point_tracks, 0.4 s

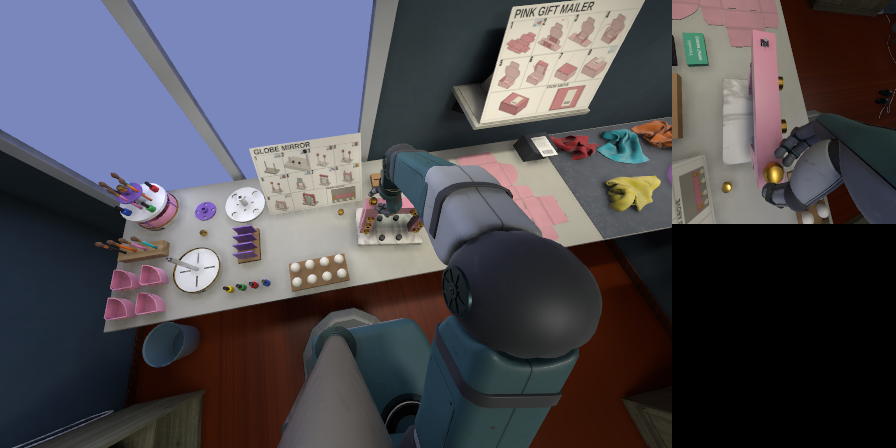R 128 -75 716, -43 -7 90, 57 75 33, 34, tips 15 22 124, 24 72 126, 6 70 126. Base. Head 80 67. Camera 913, 0 -39 -92
0: (401.2, 198.5, 0.608)
1: (370.6, 193.0, 0.707)
2: (379.2, 206.2, 0.725)
3: (0.015, 0.022, 0.124)
4: (0.024, 0.072, 0.126)
5: (0.006, 0.070, 0.126)
base: (0.000, 0.000, 0.000)
head: (1.398, 1.169)

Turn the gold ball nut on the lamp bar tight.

0: (405.8, 177.9, 0.634)
1: (369.4, 196.2, 0.702)
2: (380.8, 199.6, 0.734)
4: (0.024, 0.071, 0.125)
head: (1.397, 1.169)
